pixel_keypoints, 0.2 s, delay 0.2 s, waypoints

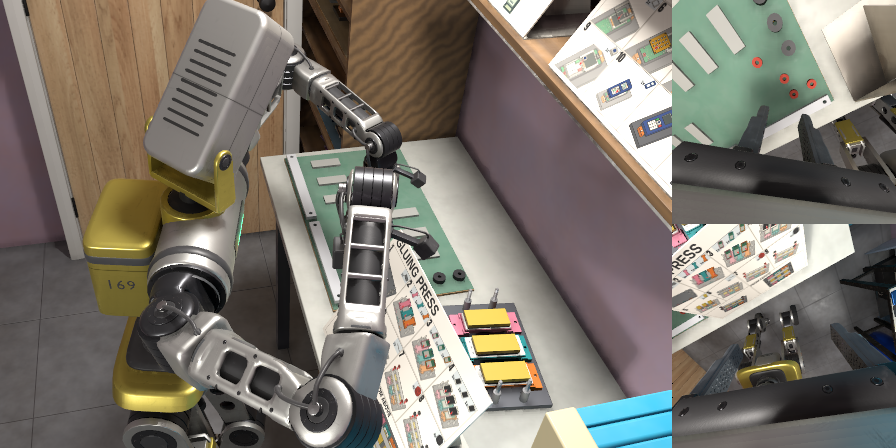R 35 113 1074, -5 75 66, -1 66 -75, 110. L 84 -11 1571, -4 75 66, -51 55 -66, 38. Base. Camera 1211, 5 -75 -66

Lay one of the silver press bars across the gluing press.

R529524500522566500523662500 L506471505492540509513526501 B500500500
